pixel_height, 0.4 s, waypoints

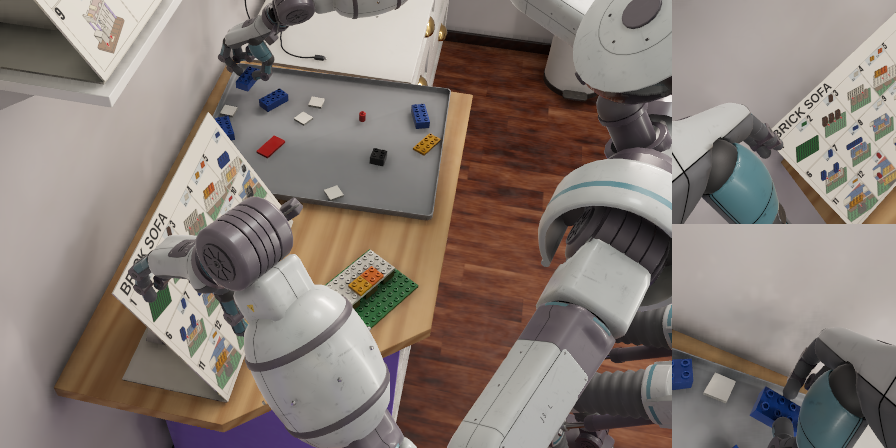R -201 1126 1464, 0 100 0, -91 0 42, 13, tips 25 33 134, 27 79 136, 9 56 79. L -189 880 630, 0 100 0, 87 0 -49, 119, tips 21 14 152, 30 -130 154, 6 -130 154. Base. Camera 1183, 0 75 66, 100 -1 0

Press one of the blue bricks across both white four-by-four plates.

R267106066499510499487t501511495i502488495m500500500 L196304302
